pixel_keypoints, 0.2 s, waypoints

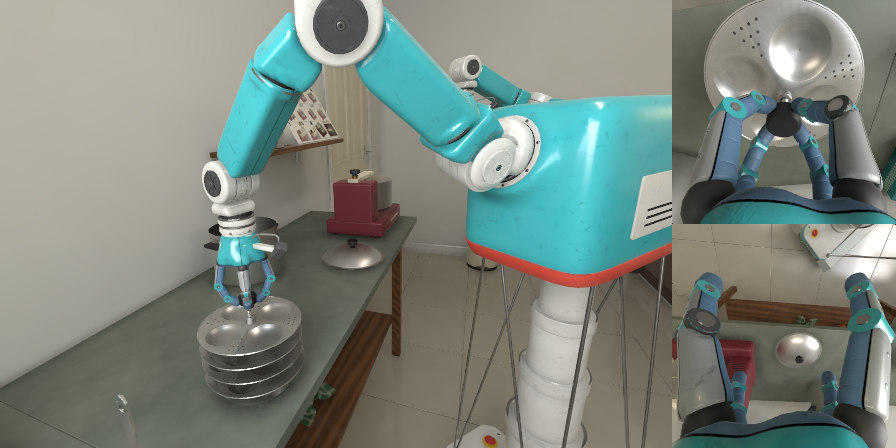R 388 -249 1036, 5 96 29, -89 18 -42, 126, tips 0 -73 123, 72 0 123, 0 72 123, -72 0 123. L -159 133 600, 4 96 29, 27 27 -93, 24, tips 0 18 122, 19 0 122, 0 -19 122, -19 0 122. Base. Camera 467, -5 -96 -29

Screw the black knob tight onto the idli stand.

R625319500639377500605382500 L403525503413624517412611495t500474482i463500471m500537472r536500472 B500500499
